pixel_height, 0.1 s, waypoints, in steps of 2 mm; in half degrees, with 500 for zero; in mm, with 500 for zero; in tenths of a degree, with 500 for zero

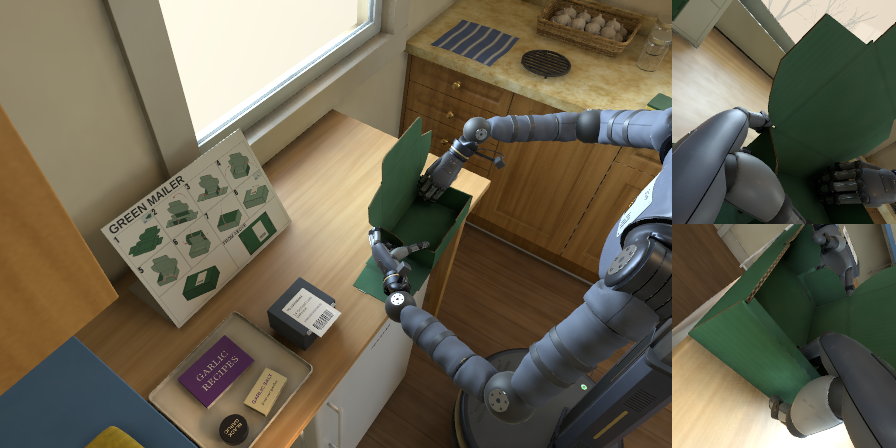R 282 1047 1010, -26 95 18, -57 -1 -82, 12, tips 16 36 122, 21 62 124, 5 64 124, -12 66 121, -28 64 109. L 167 999 829, 54 5 84, 84 0 -54, 96, tips 19 28 116, 19 -118 118, 4 -108 125, -10 -40 66, -23 -39 59. Base. Camera 1957, 0 76 65, 100 0 0

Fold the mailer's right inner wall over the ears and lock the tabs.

R431194455500500500489t501514496i499491498m500496499r500498500l500497500 L399233475503500505500t488498499i504494496m500500500r500500501l500500501 B500500500
